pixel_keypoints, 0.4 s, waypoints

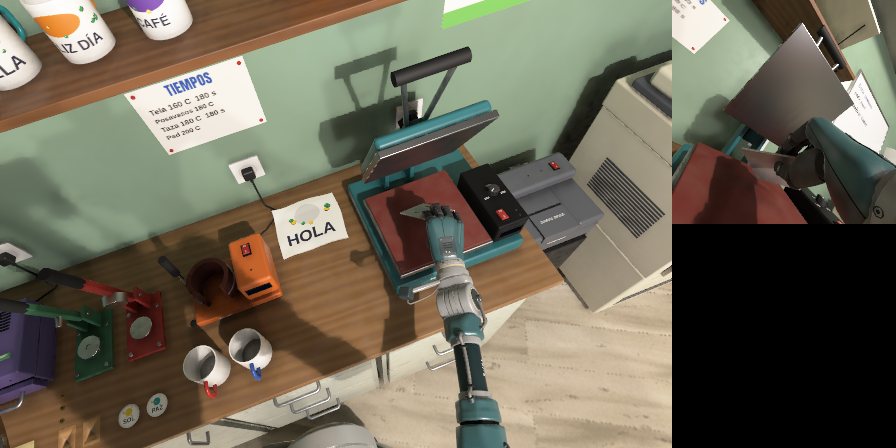R 218 -15 886, 0 -43 90, -13 -90 -42, 0, tips 15 39 123, 22 54 126, 4 55 124, -12 53 121, -28 52 109. Camera 951, -12 -51 -85

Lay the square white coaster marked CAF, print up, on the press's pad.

R602533553591502545591494549t501507497i499493497m500500500r500498499l500501500
